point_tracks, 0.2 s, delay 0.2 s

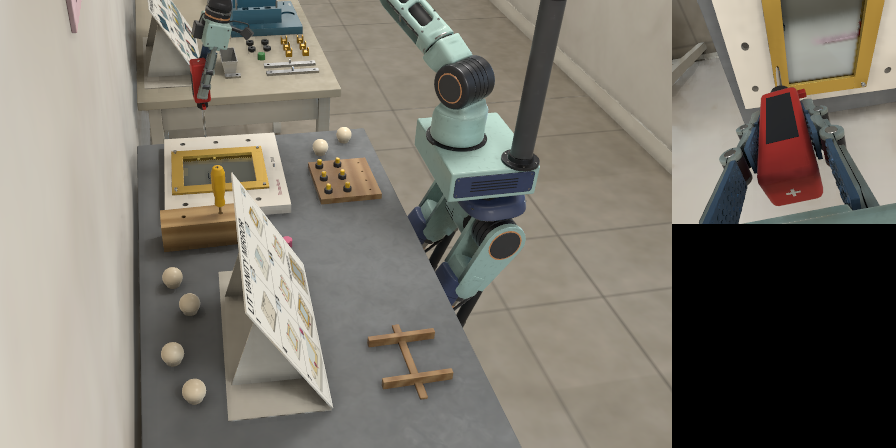R -345 -353 1942, -29 82 49, 32 56 -76, 41. Base. Camera 1109, 3 -80 -59
0: (210.5, 41.4, 1.884)
1: (198.5, 80.4, 1.965)
2: (202.9, 90.5, 1.919)
base: (0.000, 0.000, 0.000)

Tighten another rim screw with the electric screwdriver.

0: (179.9, 46.8, 1.878)
1: (169.0, 86.3, 1.956)
2: (172.0, 95.0, 1.917)
